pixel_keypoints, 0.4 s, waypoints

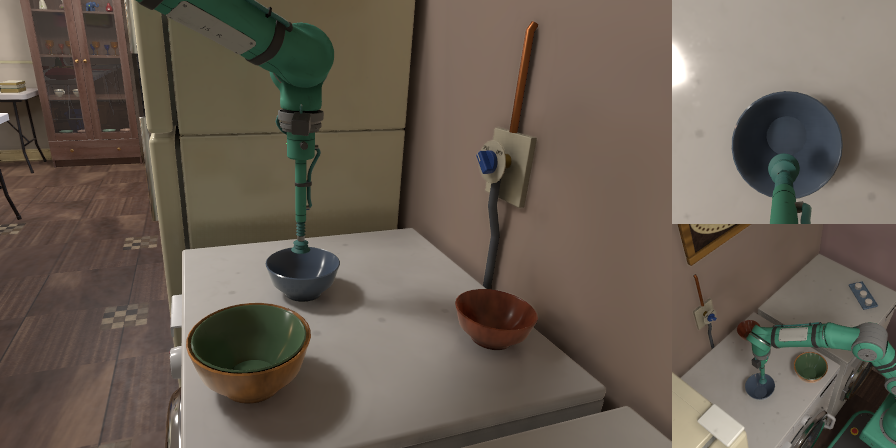R -60 44 792, -3 93 36, 97 -6 23, 40. Camera 424, 3 -93 -37

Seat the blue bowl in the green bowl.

R467433519450533519483530518
